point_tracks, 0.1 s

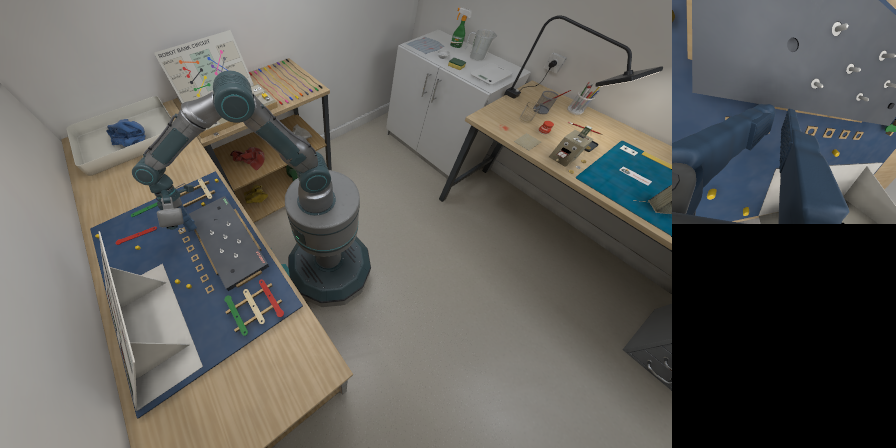R -548 10 1057, 20 73 65, 54 47 -70, 13. Base. Camera 1778, -2 -56 -83
0: (171.6, 200.7, 0.979)
1: (189.2, 223.6, 1.069)
2: (190.8, 227.8, 1.046)
base: (0.000, 0.000, 0.000)

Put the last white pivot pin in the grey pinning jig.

0: (161.7, 199.9, 0.992)
1: (179.8, 222.6, 1.082)
2: (181.2, 226.7, 1.059)
